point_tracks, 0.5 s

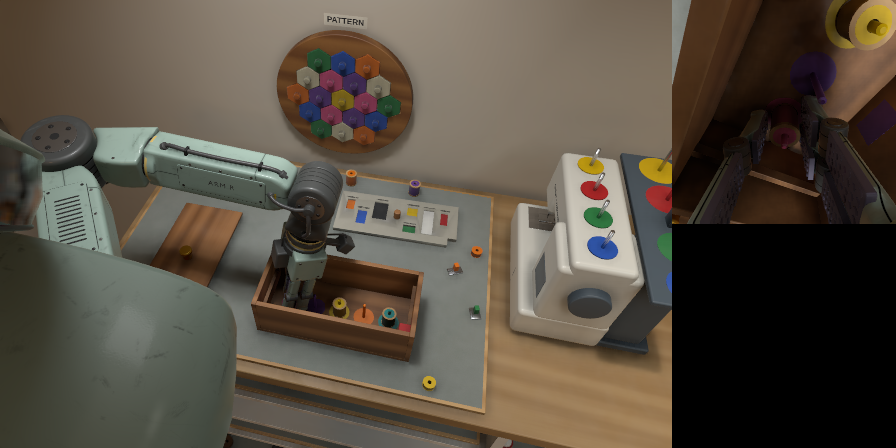R -77 124 879, -20 69 70, 29 72 -63, 28. Base. Camera 788, 0 -65 -76
0: (301.7, 249.2, 0.795)
1: (288.4, 282.5, 0.894)
2: (294.8, 304.6, 0.864)
base: (0.000, 0.000, 0.000)

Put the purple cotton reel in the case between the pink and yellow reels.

0: (301.9, 242.7, 0.783)
1: (287.4, 275.0, 0.885)
2: (295.5, 301.7, 0.849)
